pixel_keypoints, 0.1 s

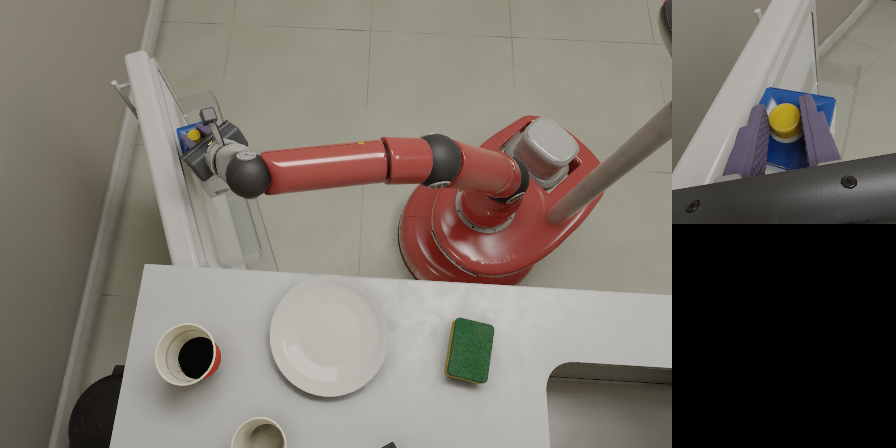R -281 -176 996, -60 -42 68, 72 -66 22, 26. Camera 1120, -1 -33 -95

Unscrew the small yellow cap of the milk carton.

R382397499351372502359362497
